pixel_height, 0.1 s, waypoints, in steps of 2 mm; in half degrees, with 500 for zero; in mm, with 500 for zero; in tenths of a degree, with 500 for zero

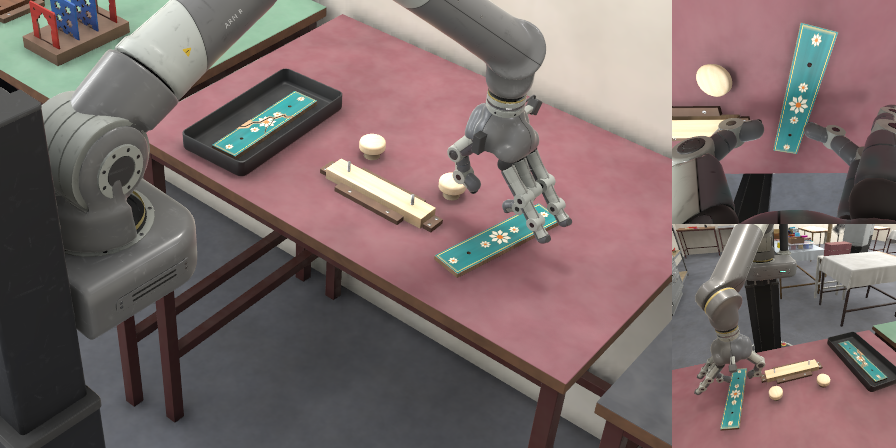R 288 1109 1446, -1 100 0, 72 0 -70, 50, tips 0 -37 159, 30 122 159, 0 36 163, -30 124 157. Base. Camera 1988, 2 63 78, 100 -3 0

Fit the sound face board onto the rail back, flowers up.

R499214427500514500501t500499501i500503497m500500500r500500499 B500500500
